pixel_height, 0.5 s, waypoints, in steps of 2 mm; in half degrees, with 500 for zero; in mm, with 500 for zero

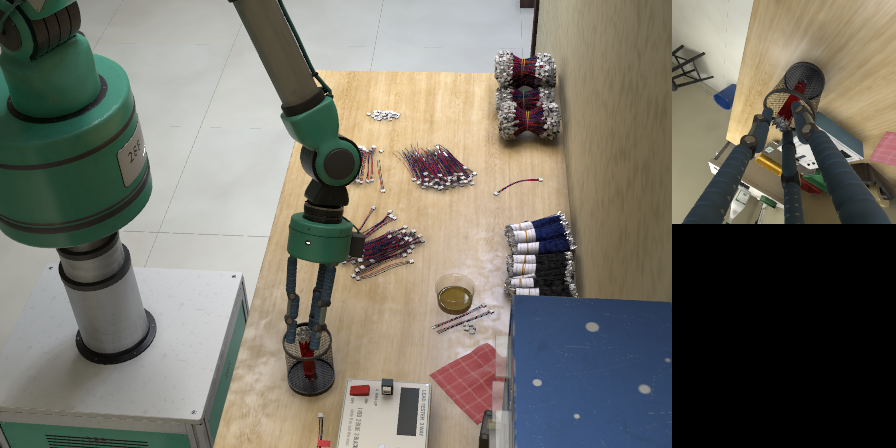R -117 1160 1070, -19 87 -46, 33 50 80, 34. Camera 2029, -4 65 76, 100 6 0

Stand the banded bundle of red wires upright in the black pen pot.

R308299465500500500536
